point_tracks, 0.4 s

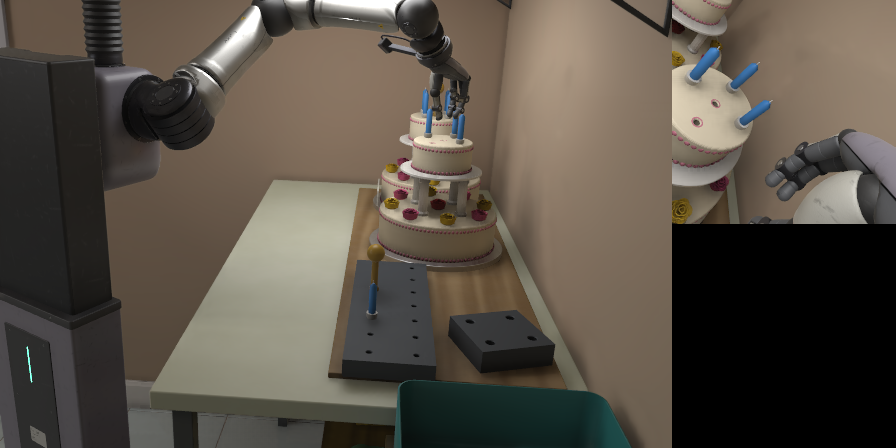R 207 -209 1307, -1 94 34, 79 -20 58, 23, tips 12 22 105, 20 57 105, 5 57 105, -8 34 55. Base. Camera 547, 3 -95 -32
0: (449.3, 46.3, 1.266)
1: (437.1, 113.2, 1.295)
2: (453.1, 110.6, 1.320)
3: (0.012, 0.022, 0.105)
4: (0.020, 0.057, 0.105)
5: (0.005, 0.057, 0.105)
6: (-0.008, 0.034, 0.055)
base: (0.000, 0.000, 0.000)

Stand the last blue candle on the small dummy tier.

0: (428.9, 79.2, 1.192)
1: (414.8, 149.0, 1.222)
2: (434.2, 146.5, 1.242)
3: (0.013, 0.021, 0.104)
4: (0.020, 0.058, 0.105)
